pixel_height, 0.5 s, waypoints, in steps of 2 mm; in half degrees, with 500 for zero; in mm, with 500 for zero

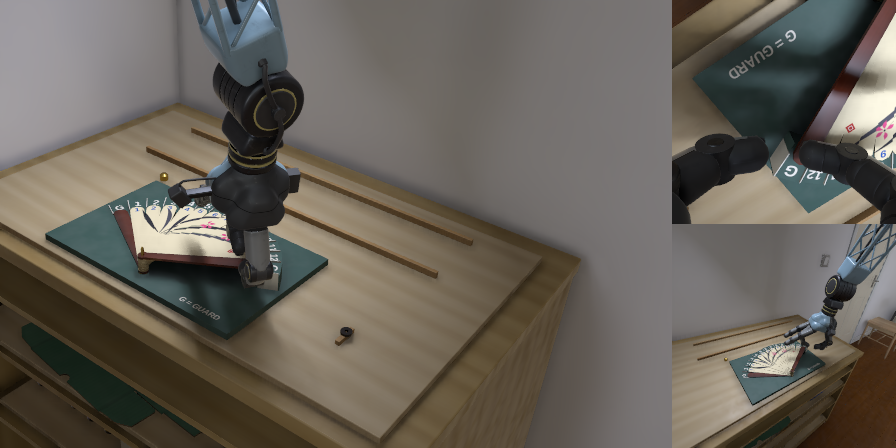R -83 609 881, -7 98 18, -35 -19 92, 22, tips 0 -24 158, 30 124 157, 0 21 160, -30 125 157. Camera 1472, 4 52 85, 100 -7 0

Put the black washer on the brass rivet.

R348310418486441491499t500500501i500500500m500500500r500500500
